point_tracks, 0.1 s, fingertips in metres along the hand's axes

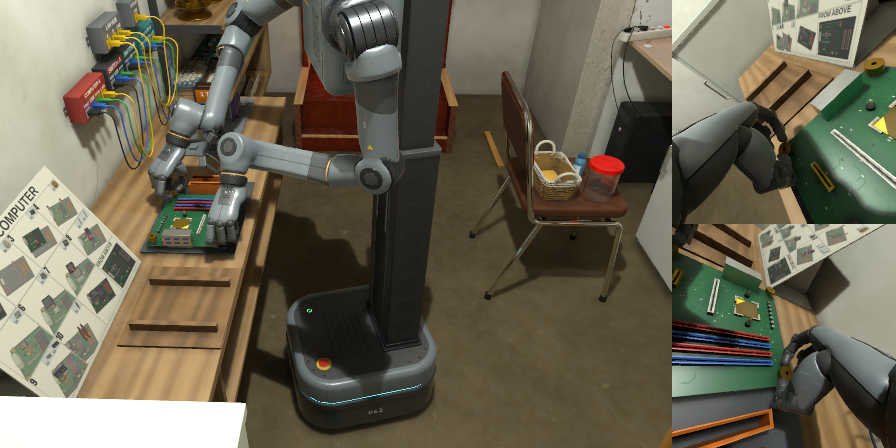R -436 -76 1516, 0 80 60, -59 49 -64, 8, tips 18 29 108, 25 63 109, 6 44 75, -13 41 67. L -268 40 1354, 0 80 59, 19 -58 79, 10, tips 17 -28 107, 26 -64 108, 6 -44 75, -13 -40 67. Base. Camera 872, 0 -80 -60
0: (164.1, 155.9, 1.443)
1: (176.4, 192.5, 1.525)
2: (168.3, 197.2, 1.506)
3 thumb: (0.018, 0.029, 0.108)
4 index: (0.025, 0.063, 0.109)
5 middle: (0.006, 0.044, 0.075)
6 ring: (-0.013, 0.041, 0.067)
10: (216.9, 198.3, 1.283)
11: (225.5, 236.1, 1.366)
12: (221.2, 243.6, 1.343)
13 thumb: (0.017, -0.028, 0.107)
14 index: (0.026, -0.064, 0.108)
15 middle: (0.006, -0.044, 0.075)
16 ring: (-0.013, -0.040, 0.067)
base: (0.000, 0.000, 0.000)

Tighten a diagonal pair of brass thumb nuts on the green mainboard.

0: (163.1, 155.8, 1.442)
1: (174.3, 193.1, 1.521)
2: (168.6, 196.5, 1.508)
3 thumb: (0.019, 0.040, 0.103)
4 index: (0.024, 0.050, 0.102)
5 middle: (0.006, 0.044, 0.072)
6 ring: (-0.013, 0.041, 0.064)
10: (216.5, 198.3, 1.283)
11: (224.8, 237.3, 1.362)
12: (221.9, 242.4, 1.347)
13 thumb: (0.020, -0.050, 0.097)
14 index: (0.025, -0.045, 0.097)
15 middle: (0.006, -0.044, 0.072)
16 ring: (-0.013, -0.040, 0.064)
